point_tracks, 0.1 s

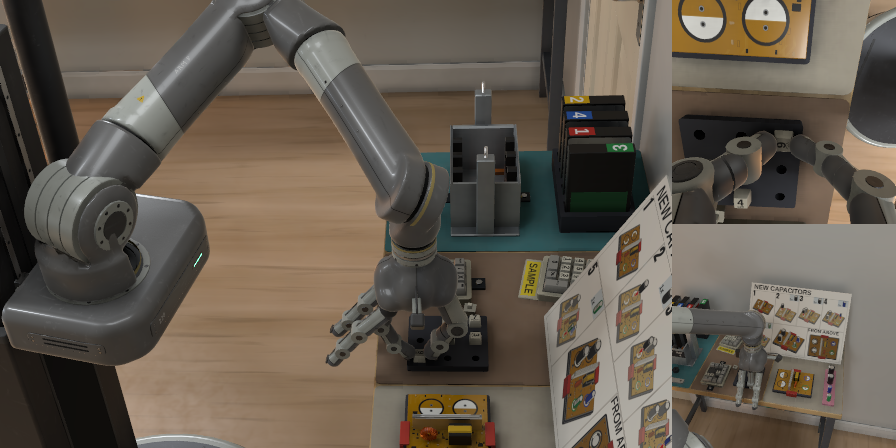R 118 175 1598, 8 78 63, -99 1 11, 10, tips 0 -19 176, 30 119 162, 0 15 178, -30 117 164. Camera 1180, -7 -78 -63
0: (415.0, 283.3, 1.523)
1: (428.4, 345.7, 1.596)
2: (407.2, 345.7, 1.600)
3: (0.000, -0.019, 0.176)
4: (0.030, 0.119, 0.162)
5: (0.000, 0.015, 0.178)
6: (-0.030, 0.117, 0.164)

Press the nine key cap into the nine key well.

0: (414.7, 279.7, 1.519)
1: (424.4, 342.3, 1.593)
2: (410.3, 342.3, 1.595)
3: (0.000, -0.017, 0.175)
4: (0.030, 0.114, 0.165)
5: (0.000, 0.012, 0.176)
6: (-0.030, 0.118, 0.162)
